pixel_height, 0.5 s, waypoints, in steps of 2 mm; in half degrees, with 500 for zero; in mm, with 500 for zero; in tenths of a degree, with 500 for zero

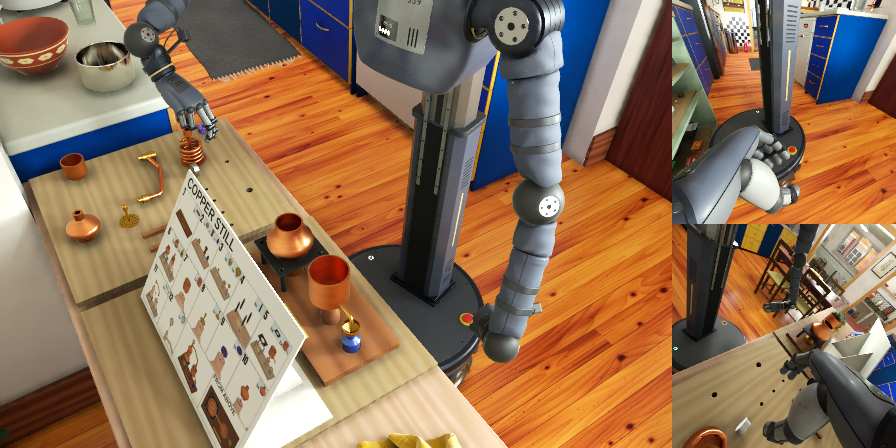R -322 792 1130, 1 100 0, 81 0 -59, 69, tips 15 4 124, 24 89 125, 6 89 125, -10 40 66, -21 39 59. L 404 1174 853, 55 79 29, 48 -1 -88, 37, tips 15 -21 124, 21 -72 126, 4 -73 125, -13 -73 121, -28 -75 109. Base. Camera 1758, 0 70 72, 100 0 0

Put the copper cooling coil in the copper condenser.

R185119467500520500500t500500500i500500500m500500500r500500500l500500500 L503325292500500500501t500500500i500500500m500500500r500500500l500500500 B500500500
